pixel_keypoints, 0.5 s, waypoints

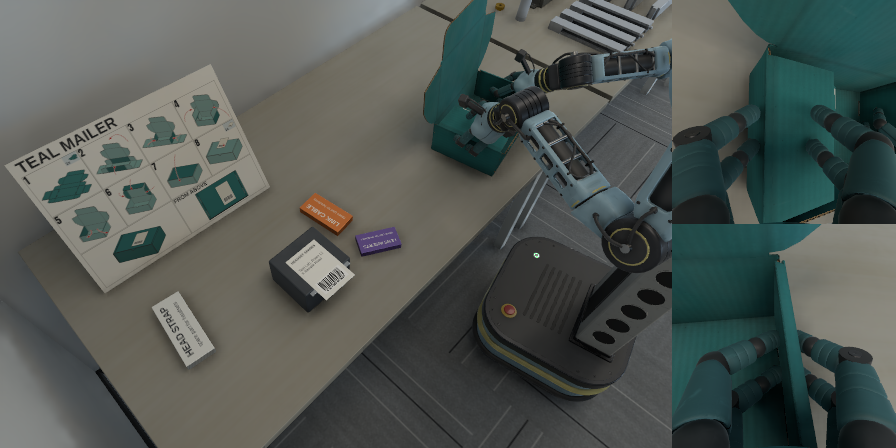R 431 -346 1263, -50 -2 87, 66 -66 37, 3, tips 19 -9 127, 19 10 128, -19 12 129, -19 -7 126. L 313 -216 1104, -17 0 99, 50 -86 9, 44, tips 19 31 131, 19 -29 130, -19 -32 131, -19 30 131. Base. Camera 1619, -1 -58 -81

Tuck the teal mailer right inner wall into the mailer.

R698290500658308501661302499t500510496i500473482m500472482r500524484 L668340522636352517626377505t500498500i500499501m500503501r500500500 B500500500
